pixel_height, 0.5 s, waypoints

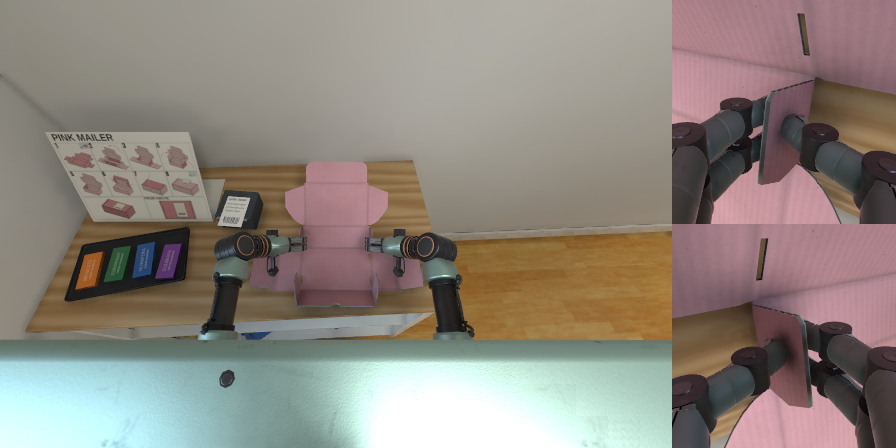R 116 711 346, -49 76 44, -87 -42 -24, 0, tips 0 -5 144, 12 10 146, -12 9 146. L -115 711 347, 50 75 43, -87 43 25, 0, tips 0 6 144, 12 -8 146, -12 -8 146. Base. Head 0 60. Camera 770, 0 86 50, 100 0 0

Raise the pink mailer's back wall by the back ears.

R372255035500500500500t500521488i500478489m500478489 L298255034500501500500t500480489i500522488m500521489 B500500500
